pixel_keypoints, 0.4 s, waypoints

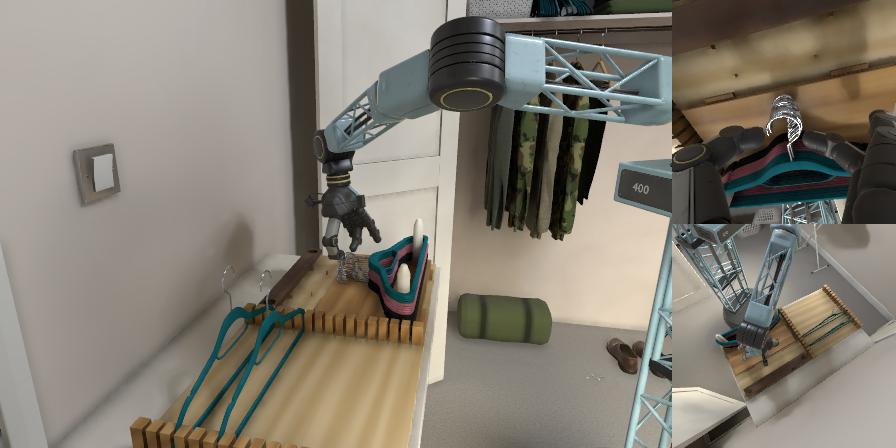R 29 76 1224, 12 97 23, 50 -26 83, 45, tips 0 -35 158, 30 114 166, 0 33 160, -30 118 163. Base. Camera 541, -1 -96 -30

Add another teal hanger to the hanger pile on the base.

R504436469501514466515502474t500496503i500511491m500504504r500507494
